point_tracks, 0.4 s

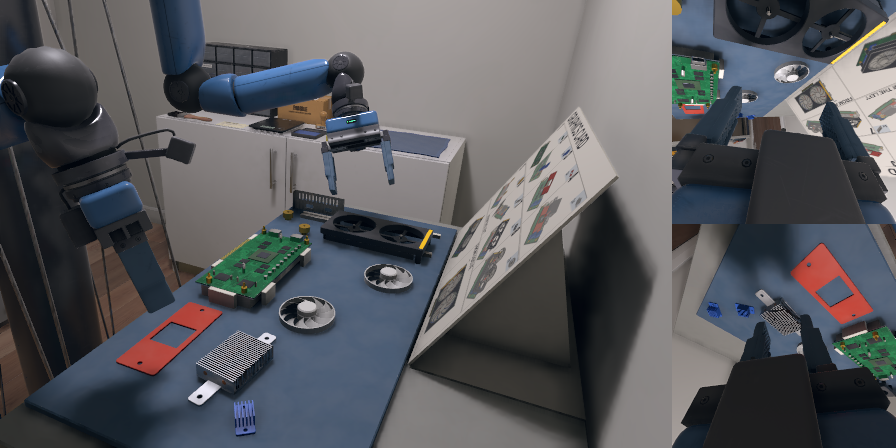R -199 73 510, 30 90 32, -50 -13 86, 38. L 46 -76 839, 13 96 -25, 98 -17 -12, 94. Base. Camera 1253, 6 -91 -41
0: (102.0, 189.1, 0.472)
1: (157.5, 297.4, 0.486)
2: (148.6, 283.8, 0.535)
10: (351.2, 120.2, 0.869)
11: (392.0, 174.9, 0.832)
12: (329.5, 186.1, 0.846)
base: (0.000, 0.000, 0.000)

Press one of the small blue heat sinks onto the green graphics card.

0: (129.3, 201.5, 0.473)
1: (181.3, 310.3, 0.483)
2: (159.5, 304.3, 0.521)
10: (351.4, 120.2, 0.869)
11: (392.2, 174.9, 0.832)
12: (329.7, 186.1, 0.846)
